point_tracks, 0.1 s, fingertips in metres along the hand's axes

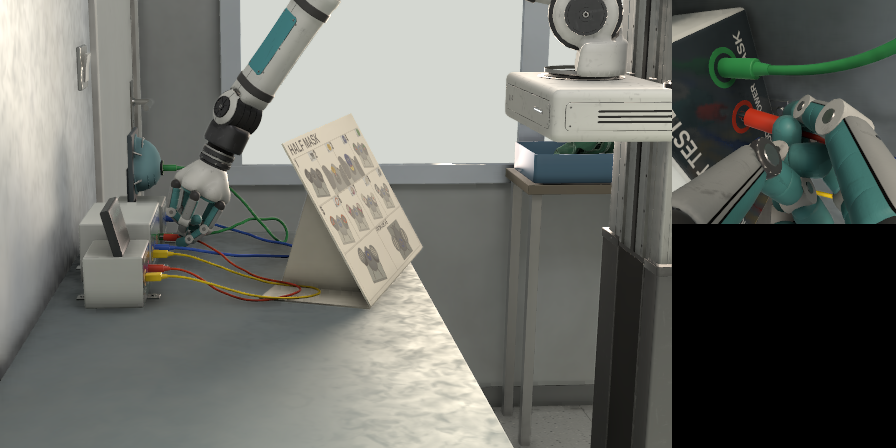R -285 27 2000, -44 89 10, 49 33 -81, 17, tips 0 32 89, 11 -2 147, 2 6 144, 8 -8 129, 18 4 106. Base. Camera 515, 1 -98 -22
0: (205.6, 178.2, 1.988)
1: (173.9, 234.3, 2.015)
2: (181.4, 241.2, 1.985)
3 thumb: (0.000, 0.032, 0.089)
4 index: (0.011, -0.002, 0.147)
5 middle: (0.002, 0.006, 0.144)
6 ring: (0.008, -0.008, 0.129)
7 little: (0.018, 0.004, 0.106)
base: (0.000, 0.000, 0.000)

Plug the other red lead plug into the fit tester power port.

0: (205.7, 178.2, 1.988)
1: (175.4, 235.6, 2.009)
2: (179.9, 239.7, 1.992)
3 thumb: (0.000, 0.028, 0.099)
4 index: (0.005, -0.002, 0.144)
5 middle: (0.001, 0.001, 0.141)
6 ring: (0.005, -0.006, 0.131)
7 little: (0.022, 0.007, 0.097)
